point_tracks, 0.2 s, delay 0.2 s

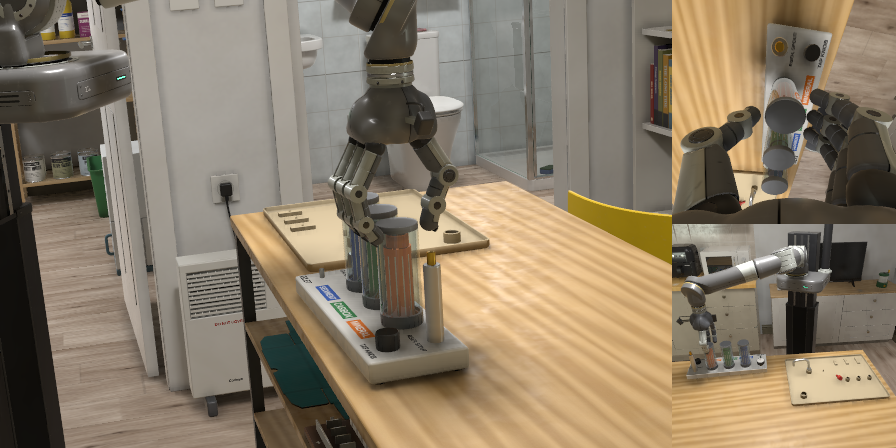R 79 -6 1451, 6 97 24, -94 13 -31, 64, tips 0 -45 176, 30 42 178, 0 42 178, -30 41 178. Base. Camera 534, -7 -97 -25
0: (391.8, 126.8, 1.422)
1: (425.9, 214.2, 1.464)
2: (366.1, 222.8, 1.438)
3: (0.000, -0.045, 0.176)
4: (0.030, 0.042, 0.178)
5: (0.000, 0.042, 0.178)
6: (-0.030, 0.041, 0.178)
base: (0.000, 0.000, 0.000)

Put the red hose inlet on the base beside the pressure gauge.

0: (391.2, 111.2, 1.417)
1: (425.3, 199.3, 1.459)
2: (365.4, 207.7, 1.433)
5: (0.000, 0.043, 0.178)
6: (-0.030, 0.042, 0.178)
